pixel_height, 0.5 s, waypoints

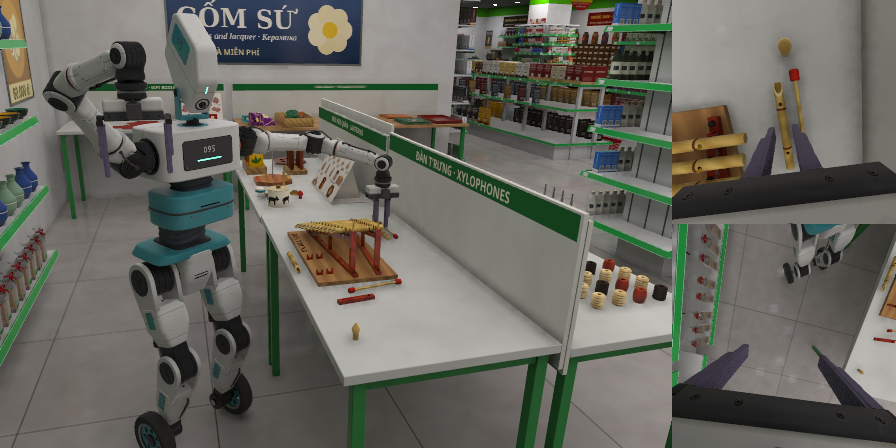R -462 292 1265, 0 100 0, 93 0 37, 128. L 199 701 2119, 0 100 0, 96 0 28, 31. Base. Camera 739, 1 31 95, 100 -2 0

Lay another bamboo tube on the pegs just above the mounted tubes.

R138169447 L380229014500500500500
